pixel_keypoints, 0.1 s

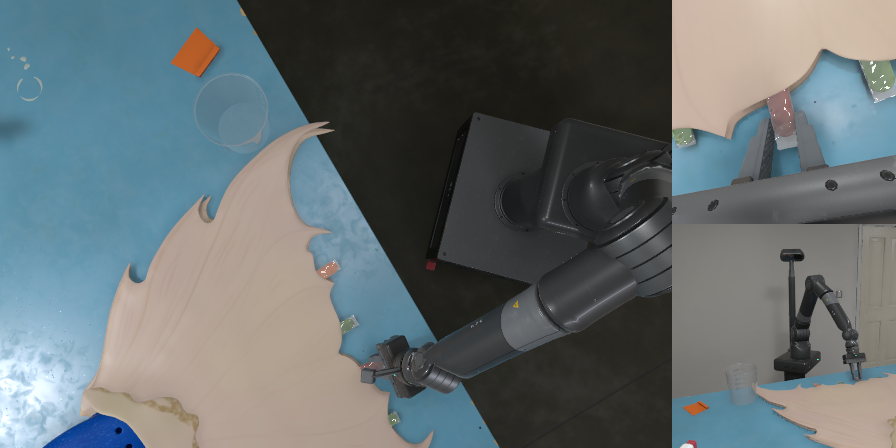R 90 299 1109, -38 22 90, -39 -92 6, 24. Camera 1145, -1 -7 -100

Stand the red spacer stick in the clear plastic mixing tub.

R573709499547720500540697499
